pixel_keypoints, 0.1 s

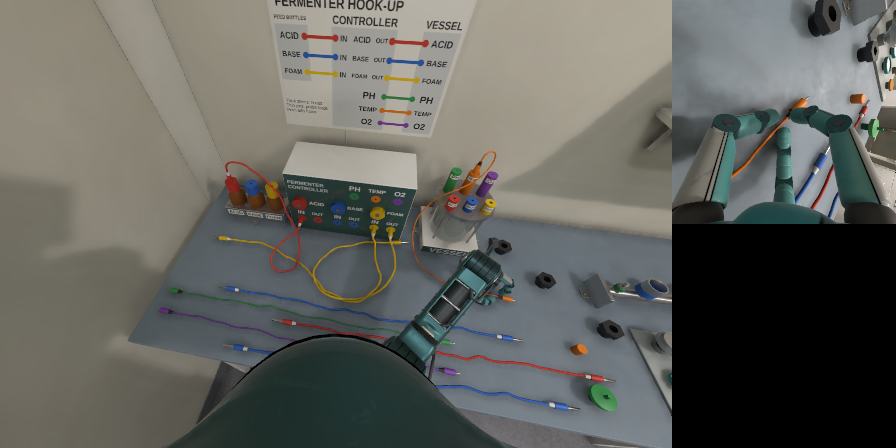R 441 191 711, 65 58 49, 15 53 -83, 17, tips 0 -16 151, 15 9 152, -15 9 151. Base. Camera 695, 0 -62 -79

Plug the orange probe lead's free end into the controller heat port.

R640571505652597500659608510t500502501i497498500m502499501 B500500500
